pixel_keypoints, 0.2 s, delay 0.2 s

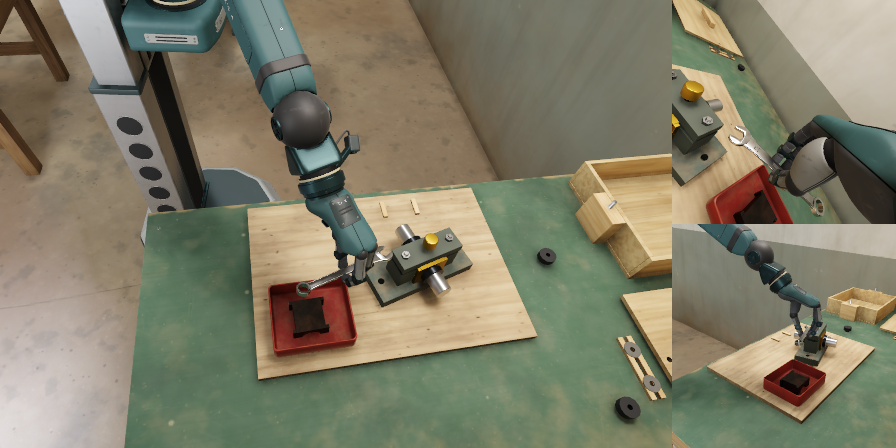R 21 70 649, -5 69 72, 57 61 -54, 8, tips 14 32 124, 22 56 125, 3 55 125. Base. Camera 725, 7 -57 -82

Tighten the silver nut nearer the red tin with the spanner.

R551500511528570506538582516t503521492i498487494m501491495 B500500500
